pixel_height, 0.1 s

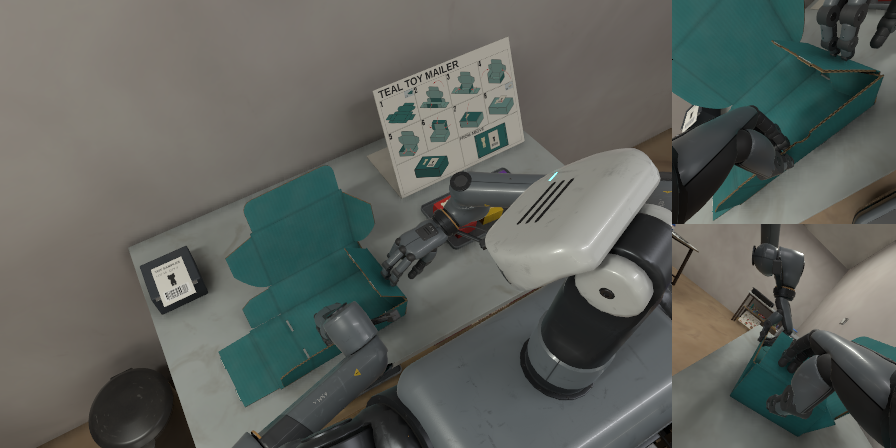R 81 978 602, -41 88 -23, -77 -47 -44, 47, tips 17 15 124, 26 77 124, 6 79 124, -13 40 67. L -52 1011 468, 8 99 -14, 47 -16 -87, 0, tips 16 -39 123, 24 -54 124, 6 -53 125, -13 -53 120. Base. Camera 1074, -5 79 61, 100 7 0

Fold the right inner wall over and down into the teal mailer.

R401275096500500500501t500500500i500502500m500500500r500501501 L342338063498498499501t504475489i499512495m500509496r500502499 B500500500
